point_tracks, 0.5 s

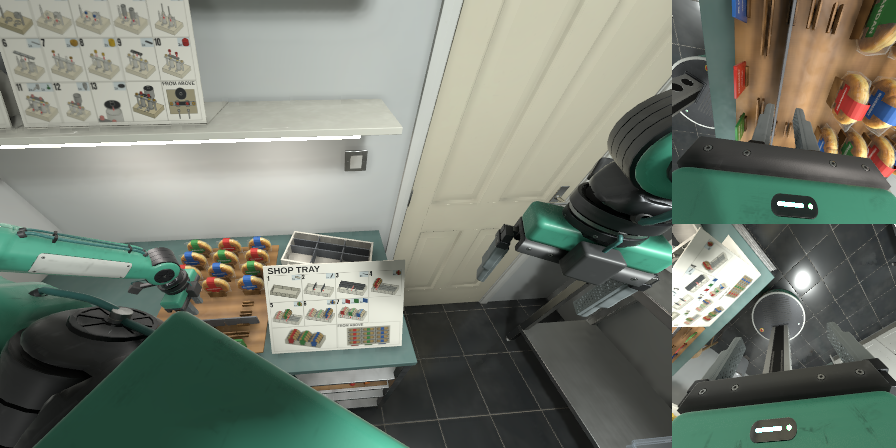R 273 89 319, 0 73 68, 90 30 -32, 110. L -433 254 707, 0 72 69, -6 -69 72, 26. Base. Head 26 43. Camera 808, 0 -73 -68
0: (597.6, 224.0, 0.238)
1: (479.1, 269.5, 0.340)
2: (588.7, 305.9, 0.299)
10: (176.5, 284.0, 0.625)
11: (197.8, 298.1, 0.724)
12: (192.2, 312.2, 0.691)
base: (0.000, 0.000, 0.000)
head: (0.455, 0.750)

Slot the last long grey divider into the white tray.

0: (596.3, 223.5, 0.239)
1: (478.6, 269.0, 0.342)
2: (587.6, 305.2, 0.300)
10: (176.2, 290.9, 0.634)
11: (197.2, 304.0, 0.733)
12: (191.7, 318.1, 0.700)
head: (0.453, 0.749)
